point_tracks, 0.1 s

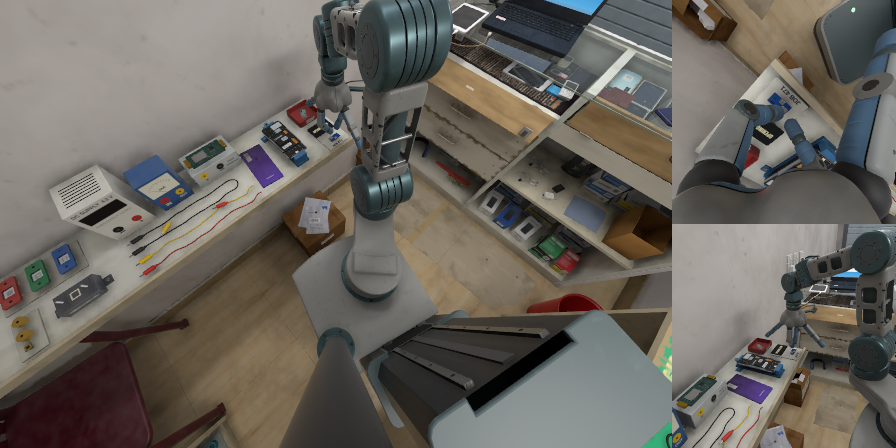R -8 -318 735, 0 40 92, -74 62 -26, 8, tips 0 -13 157, 124 0 138, 0 14 158, -124 0 138. Base. Camera 1452, 0 -40 -92
0: (331.9, 92.0, 0.625)
1: (335.6, 124.0, 0.739)
2: (329.3, 128.3, 0.732)
3: (0.000, -0.013, 0.157)
4: (0.124, 0.000, 0.138)
5: (0.000, 0.014, 0.158)
6: (-0.124, 0.000, 0.138)
base: (0.000, 0.000, 0.000)

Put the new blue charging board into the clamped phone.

0: (331.9, 92.9, 0.628)
1: (335.6, 124.5, 0.742)
2: (329.2, 128.9, 0.735)
6: (-0.124, 0.000, 0.139)
